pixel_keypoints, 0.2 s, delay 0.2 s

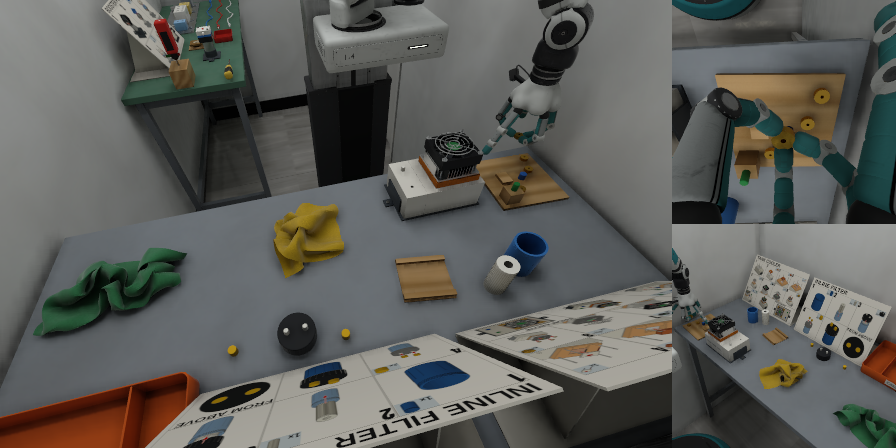R 460 -218 788, 6 64 76, 72 50 -48, 16, tips 0 -15 133, 101 -33 138, 9 13 133, -10 13 133, -103 -33 138. Base. Camera 578, -6 -64 -76

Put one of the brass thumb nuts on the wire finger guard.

R691247382663329390673330404t500502499i500499499m498498499r502498499l501500500 B500500500
